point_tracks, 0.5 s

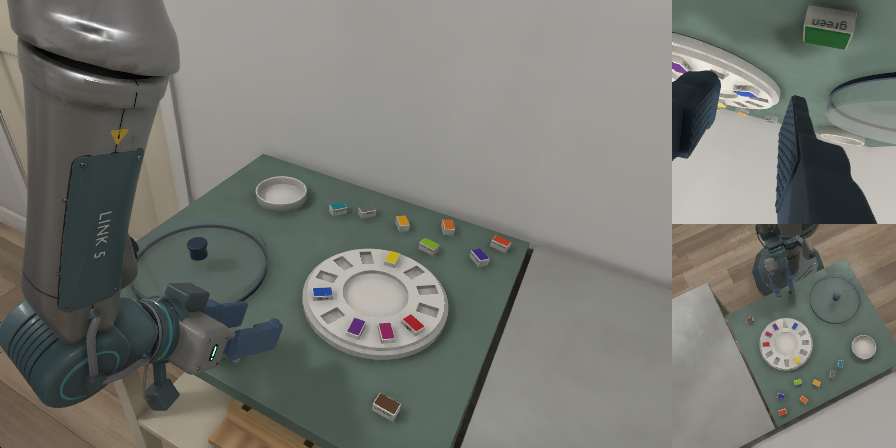R -124 119 635, 41 8 91, -85 -35 41, 43. Base. Camera 1336, 4 -80 -60
0: (173.5, 325.8, 0.526)
1: (258.0, 325.6, 0.622)
2: (220.8, 305.1, 0.648)
base: (0.000, 0.000, 0.000)

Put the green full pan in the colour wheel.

0: (156.5, 352.2, 0.526)
1: (231.9, 337.8, 0.635)
2: (189.2, 324.7, 0.650)
